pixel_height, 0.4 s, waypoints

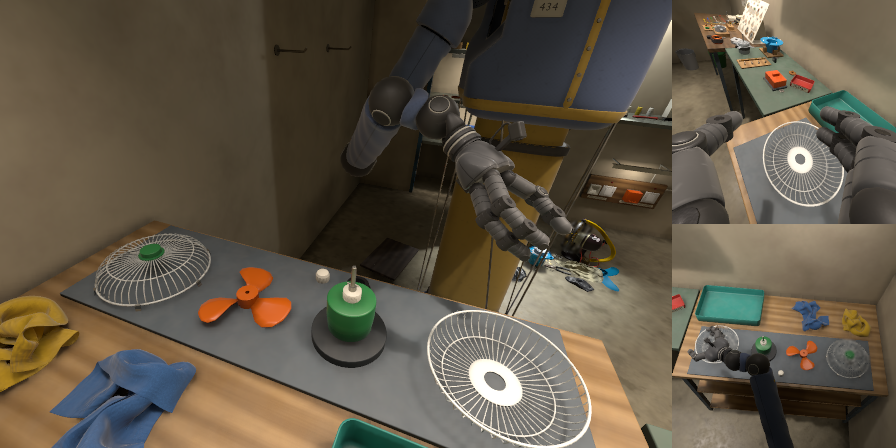R 322 241 398, 50 46 -73, -79 -10 -60, 102, tips 0 -67 177, 15 57 178, -15 57 178. Base. Camera 490, 2 51 86, 100 -4 0

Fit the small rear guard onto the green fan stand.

R532246200499490522469t500515500i500481500m500481500 B500500500
